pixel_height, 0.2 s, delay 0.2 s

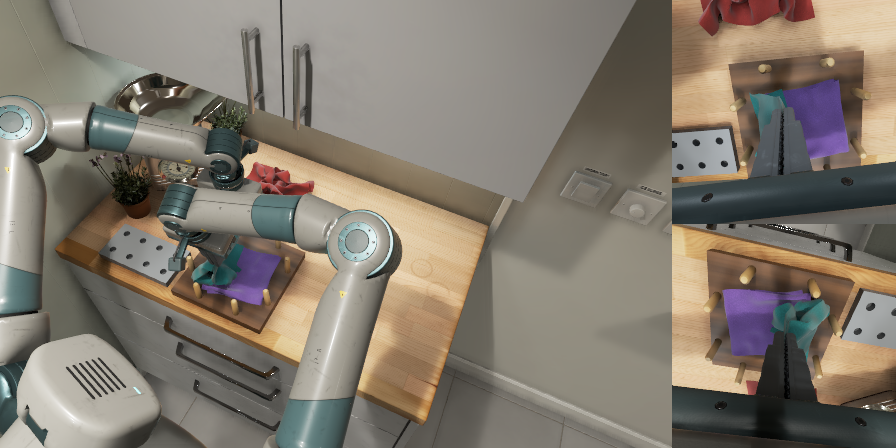R -208 945 611, 7 97 23, -93 -2 36, 2. L -172 944 710, 1 100 8, 93 2 -36, 2. Base. Camera 1092, 5 79 61, 100 -6 0

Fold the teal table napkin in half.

R201243193507501495501 L224208193507500495503 B500500500
